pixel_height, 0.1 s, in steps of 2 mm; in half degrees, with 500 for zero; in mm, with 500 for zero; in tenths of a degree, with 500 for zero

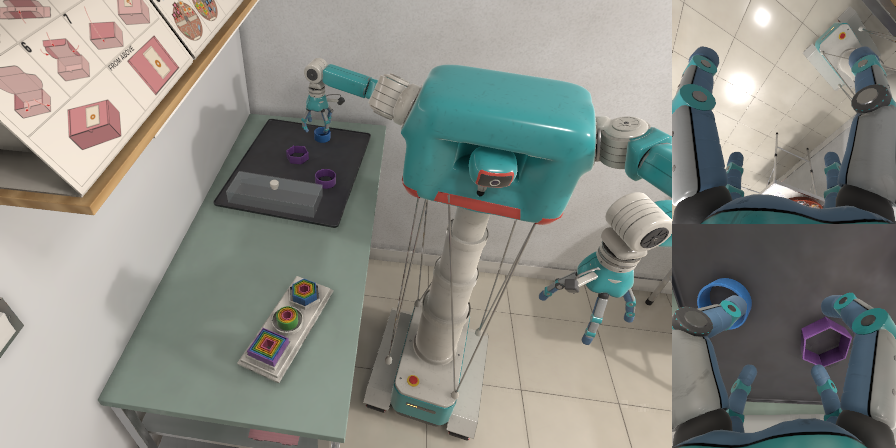R -60 963 1529, 0 100 -1, -81 -1 -59, 84, tips 0 -49 123, 49 0 123, 0 49 123, -49 0 123. L 464 706 519, 0 100 0, -95 0 32, 126, tips 0 73 123, 73 0 123, 0 -73 123, -73 0 123. Base. Camera 1929, 1 69 72, 100 -1 0

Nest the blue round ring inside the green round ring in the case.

R320119478501503500501t500500500i501500500m500500500r500500500 L585305611r500500500 B500500500
